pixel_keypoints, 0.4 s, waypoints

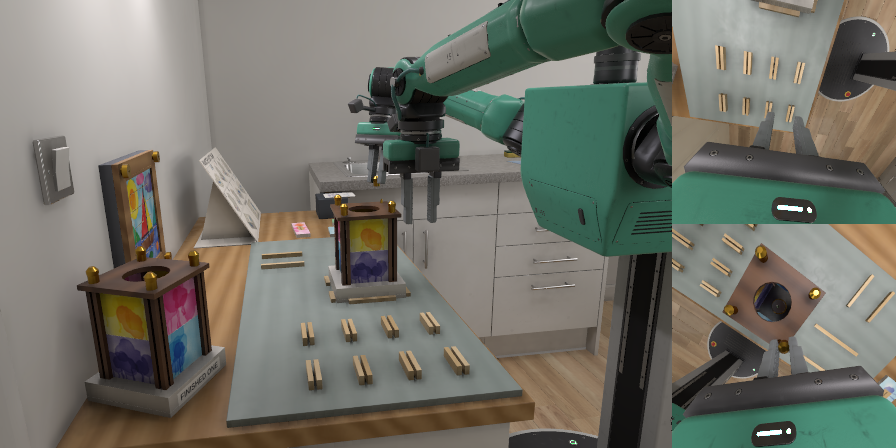R 91 -103 1099, -12 99 7, -79 -13 60, 16. L 136 -14 793, 3 97 25, 99 -6 11, 29. Base. Camera 1225, -3 -97 -25

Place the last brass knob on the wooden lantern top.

R549360495546441499539440490 L583374502597483501568486501 B500500500
